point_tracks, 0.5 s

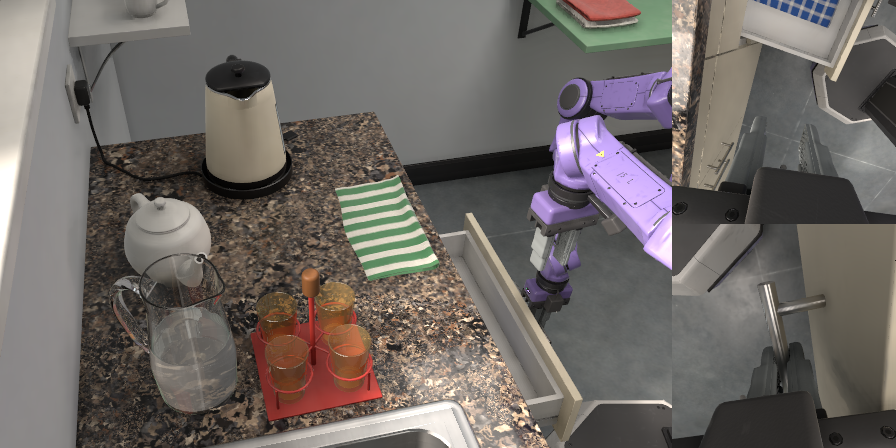R 463 227 1678, -8 78 63, -97 8 -23, 12. L 340 53 1151, -5 77 63, 93 -19 30, 32. Base. Camera 1764, 0 -77 -64
0: (548.6, 283.5, 1.603)
1: (541.1, 320.2, 1.682)
2: (528.7, 321.8, 1.675)
10: (567.9, 195.9, 1.075)
11: (562.8, 252.8, 1.159)
12: (535.0, 259.5, 1.143)
base: (0.000, 0.000, 0.000)

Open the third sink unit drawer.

0: (555.0, 283.7, 1.609)
1: (552.1, 319.6, 1.690)
2: (534.1, 322.3, 1.681)
10: (567.3, 195.8, 1.076)
11: (562.4, 252.8, 1.159)
12: (534.6, 259.4, 1.144)
